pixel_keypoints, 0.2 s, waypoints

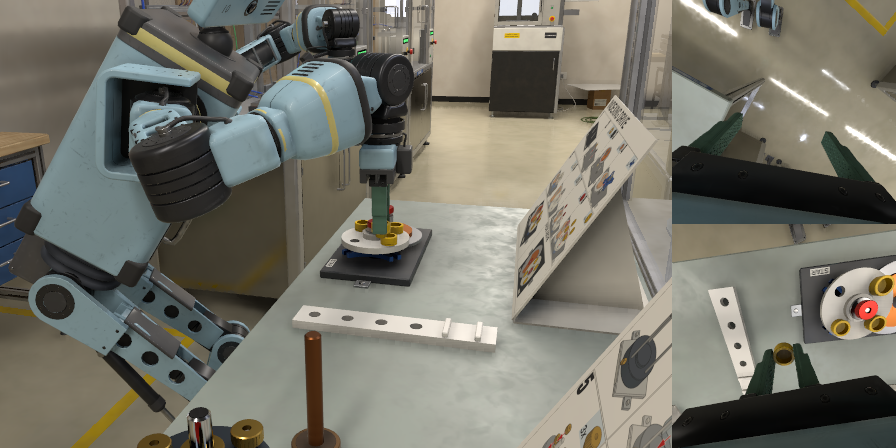R 67 -3 954, 3 95 32, 17 -32 93, 26. L 13 -271 1578, 1 94 33, -6 -33 94, 110. Base. Camera 422, -1 -95 -32

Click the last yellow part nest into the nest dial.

R533368547533488552532477540 L504259500 B500500500
